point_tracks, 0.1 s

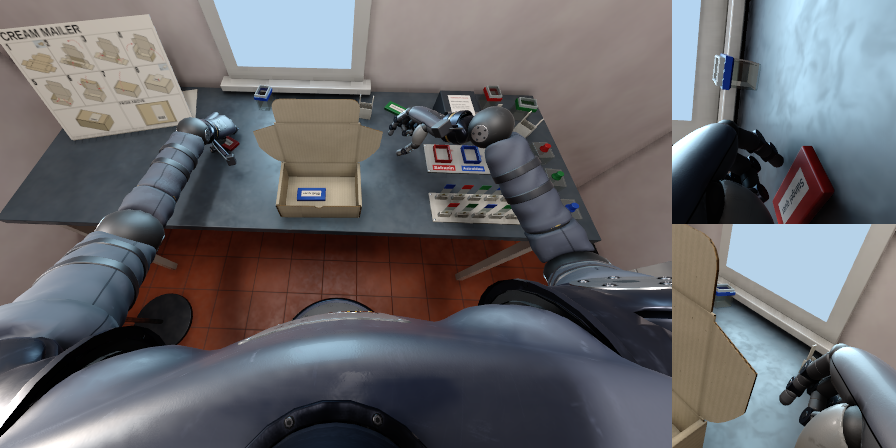R 158 -217 614, -43 29 85, -33 -93 16, 28, tips 16 17 124, 15 77 125, 6 44 74, -10 40 66, -21 39 60. L -387 -291 809, -47 6 88, -55 76 -35, 58, tips 15 5 124, 15 -93 125, 7 -43 74, -10 -40 66, -21 -39 59. Base. Camera 1385, 0 -43 -90
0: (431.1, 107.7, 0.512)
1: (398.7, 148.4, 0.610)
2: (392.0, 132.4, 0.618)
3: (0.016, 0.017, 0.124)
4: (0.015, 0.077, 0.125)
5: (0.006, 0.044, 0.074)
6: (-0.010, 0.040, 0.066)
7: (-0.021, 0.039, 0.060)
10: (225.3, 124.0, 0.703)
11: (215.0, 146.1, 0.795)
12: (231.0, 131.9, 0.822)
13: (0.015, 0.005, 0.124)
14: (0.015, -0.093, 0.125)
15: (0.007, -0.043, 0.074)
16: (-0.010, -0.040, 0.066)
17: (-0.021, -0.039, 0.059)
base: (0.000, 0.000, 0.000)

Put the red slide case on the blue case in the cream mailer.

0: (431.2, 107.7, 0.512)
1: (398.7, 148.4, 0.610)
2: (392.0, 132.4, 0.618)
4: (0.016, 0.077, 0.125)
5: (0.006, 0.044, 0.073)
10: (225.3, 123.9, 0.703)
11: (215.8, 145.4, 0.796)
12: (230.3, 132.5, 0.821)
13: (0.015, -0.001, 0.124)
14: (0.015, -0.086, 0.125)
15: (0.007, -0.043, 0.073)
16: (-0.010, -0.040, 0.065)
17: (-0.021, -0.040, 0.059)
base: (0.000, 0.000, 0.001)
